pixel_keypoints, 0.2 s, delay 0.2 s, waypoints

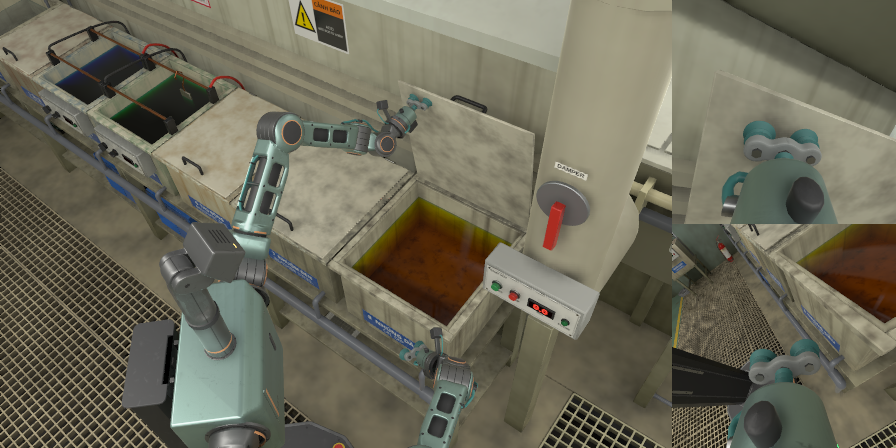R 205 342 1621, -42 -12 90, 86 -37 35, 40. L 251 -363 1723, 65 -73 19, 66 42 -63, 0. Camera 2449, -12 -64 -76

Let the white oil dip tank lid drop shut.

R602708501566694501584679501 L577325509605289520599287520
